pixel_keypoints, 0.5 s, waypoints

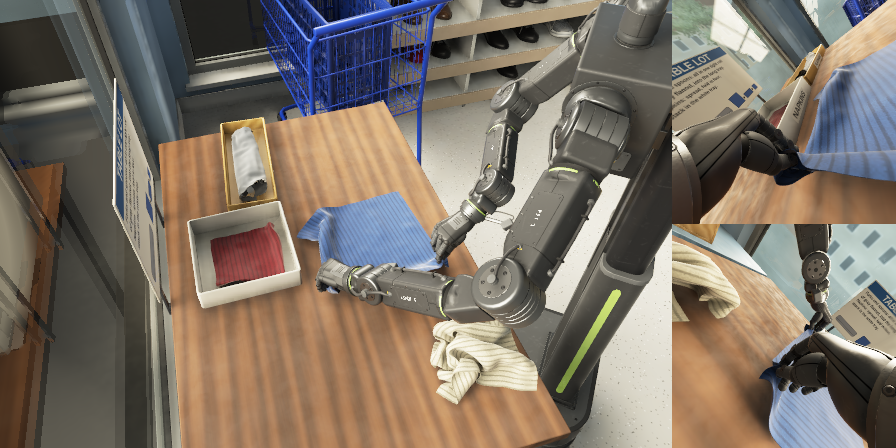R 263 79 1332, -16 74 65, -85 23 -47, 0, tips 15 48 102, 17 58 105, 5 34 103, -11 41 102, -23 43 92. L -12 136 1291, -21 48 85, 73 66 -19, 0, tips 14 -32 105, 22 -40 105, 3 -41 107, -11 -39 102, -23 -40 92. Base. Camera 1906, -3 -67 -74

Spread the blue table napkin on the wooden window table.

R626528497615579498609582499t500513493i500487497m500499499r500501500l500501500 L509588500502625498496617499t501476489i494511495m501509495r500500500l500500500 B500500500
